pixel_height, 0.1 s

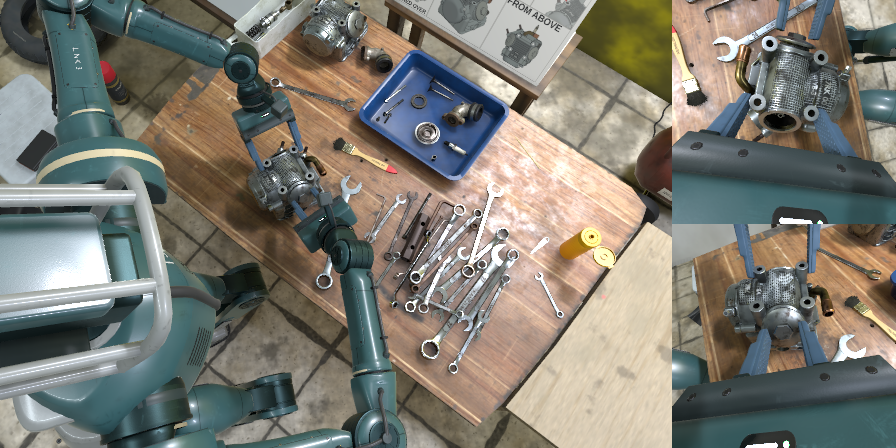R -46 1004 383, -42 55 72, 81 -12 57, 37. L -105 997 484, 28 82 -50, -87 -1 -50, 82. Base. Camera 1098, 1 95 31, 100 -2 0

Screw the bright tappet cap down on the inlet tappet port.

R305200094526468458500 L278153100500499500487 B500500500
